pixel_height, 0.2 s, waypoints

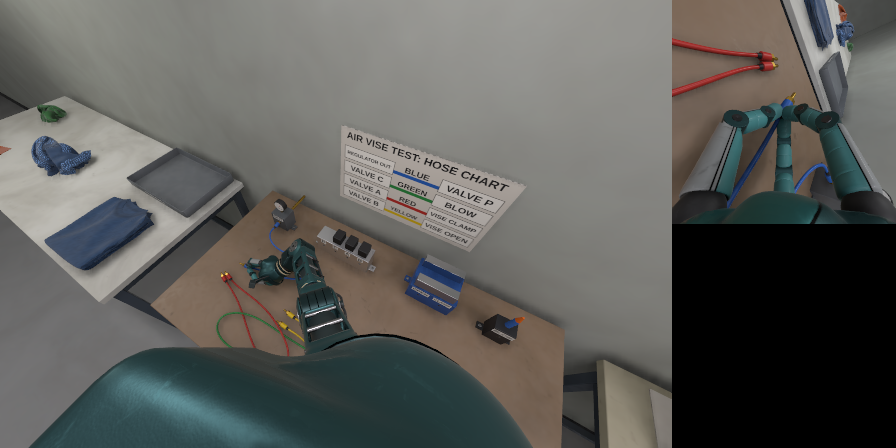R -305 789 399, -83 46 33, 11 -44 89, 3, tips 0 -11 153, 5 3 151, -11 6 152. Base. Camera 846, 0 80 60, 100 0 0

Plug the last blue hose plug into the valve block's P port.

R250259056501524501497t500505498i498499499m506497497 B500500500
